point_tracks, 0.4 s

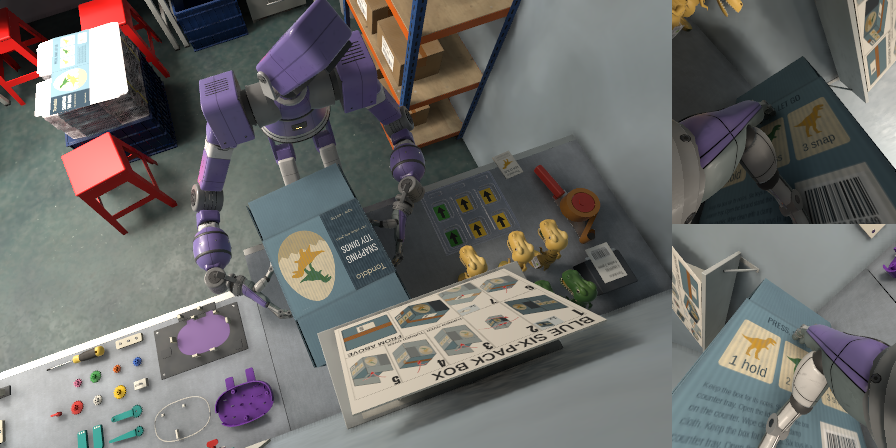R -148 187 1154, 91 -41 8, 42 89 -17, 96, tips 15 -37 105, 21 130 107, 4 132 107, -13 131 104. L 118 62 1177, -90 44 -8, -45 -88 17, 96, tips 15 37 106, 21 -130 107, 4 -132 107, -13 -130 105. Base. Camera 2097, -8 -34 -94
0: (250.3, 300.8, 1.145)
1: (279.2, 266.8, 1.164)
2: (294.2, 301.7, 1.145)
3: (0.015, -0.037, 0.105)
4: (0.021, 0.130, 0.107)
5: (0.004, 0.132, 0.107)
6: (-0.013, 0.131, 0.104)
10: (406.5, 226.0, 1.187)
11: (364.2, 226.5, 1.187)
12: (381.4, 259.5, 1.167)
13: (0.015, 0.037, 0.106)
14: (0.021, -0.130, 0.107)
15: (0.004, -0.132, 0.107)
16: (-0.013, -0.130, 0.105)
base: (0.000, 0.000, 0.000)

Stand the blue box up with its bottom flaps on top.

0: (251.0, 299.3, 1.130)
1: (280.1, 264.7, 1.149)
2: (295.5, 299.9, 1.130)
3: (0.013, -0.035, 0.108)
5: (0.004, 0.129, 0.110)
10: (405.3, 224.9, 1.173)
11: (362.4, 225.4, 1.172)
12: (379.8, 258.8, 1.152)
13: (0.015, 0.035, 0.108)
15: (0.004, -0.129, 0.110)
16: (-0.013, -0.131, 0.104)
